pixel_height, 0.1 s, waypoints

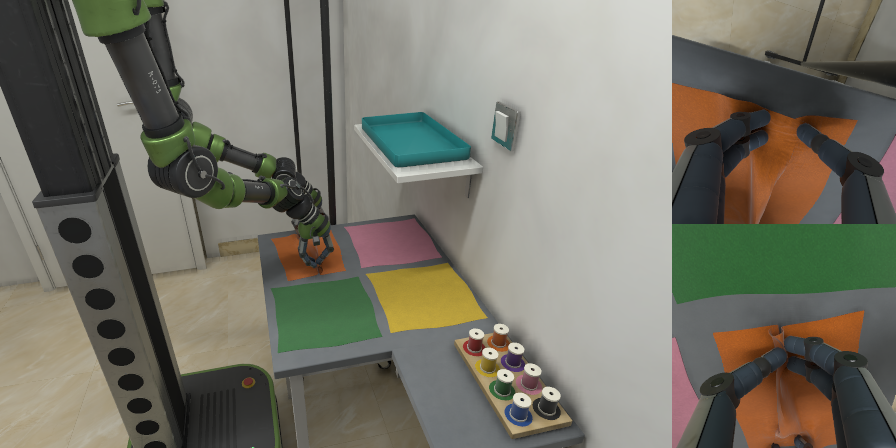R -80 741 1082, 0 100 0, -98 0 -21, 0, tips 0 -6 142, 12 8 144, -12 9 145. L -108 760 1280, 0 100 0, 93 0 37, 27, tips 0 22 145, 12 -22 146, -12 -23 147. Base. Camera 777, -2 50 87, 100 3 0

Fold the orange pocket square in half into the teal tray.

R315260037t500514493i500490496m500489495 L310231017500499500514t500509501i500494500m500494500 B500499500
